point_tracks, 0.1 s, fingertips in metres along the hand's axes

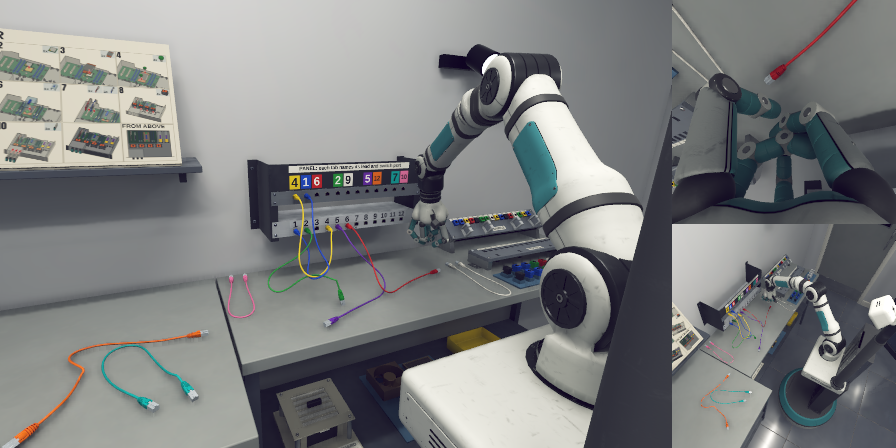R 290 63 1087, 11 90 42, -50 -32 81, 22, tips 0 -19 132, -11 3 121, 11 15 132, -11 16 133, 20 7 95. Base. Camera 1308, 2 -96 -27
0: (429.3, 207.9, 1.036)
1: (433.9, 246.1, 1.070)
2: (424.2, 241.0, 1.104)
3 thumb: (0.000, -0.019, 0.132)
4 index: (-0.011, 0.003, 0.121)
5 middle: (0.011, 0.015, 0.132)
6 ring: (-0.011, 0.016, 0.133)
7 little: (0.020, 0.007, 0.095)
base: (0.000, 0.000, 0.000)

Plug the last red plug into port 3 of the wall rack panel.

0: (425.6, 209.2, 1.052)
1: (431.1, 246.7, 1.085)
2: (421.7, 242.0, 1.119)
4 index: (-0.019, 0.006, 0.107)
7 little: (0.019, 0.007, 0.093)
